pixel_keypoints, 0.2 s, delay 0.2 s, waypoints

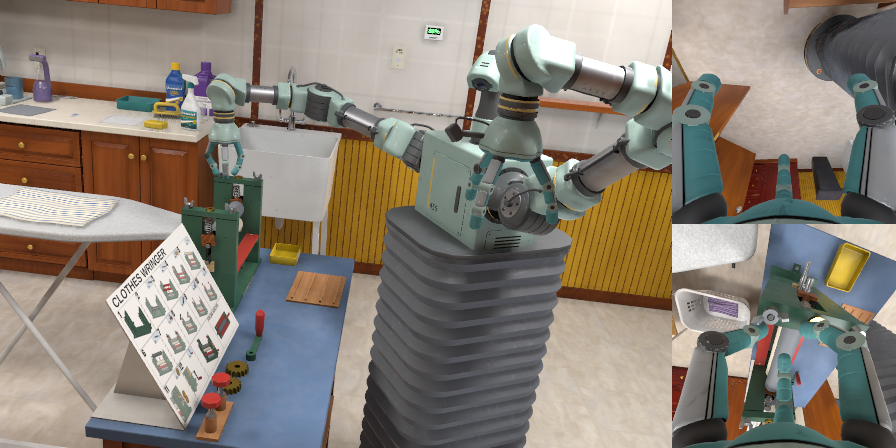R -325 -153 1884, -4 94 34, 94 15 -31, 42, tips 0 -29 147, 25 14 147, -25 15 146. L 261 -24 1024, -8 93 35, -37 -35 86, 142, tips 0 82 147, 71 -41 147, -71 -41 147. Base. Camera 840, 9 -93 -35

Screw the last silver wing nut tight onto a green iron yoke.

R388359511381417510396420512t500499500i500500500m500500500 L675367500633453500693504500 B500500500
